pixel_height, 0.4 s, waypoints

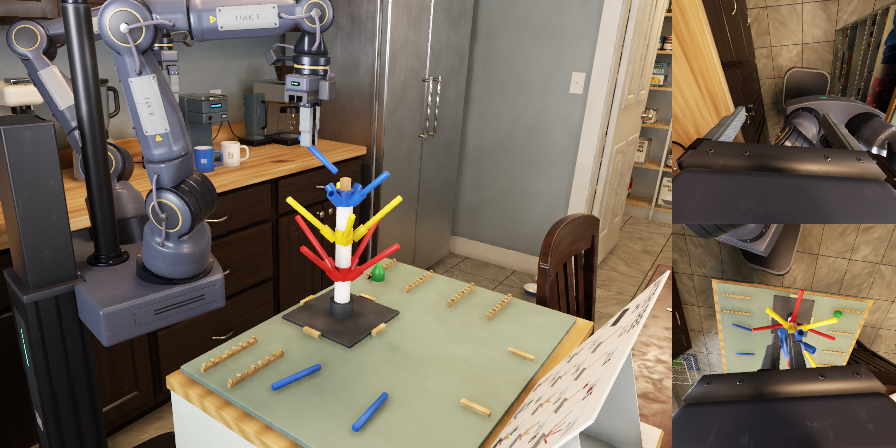R -47 192 1024, -3 100 1, 44 1 90, 11. L -461 173 1493, 0 100 0, 67 0 -74, 110. Base. Camera 580, 1 33 94, 100 -2 0

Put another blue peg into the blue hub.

R302142367509523512490 B500500500
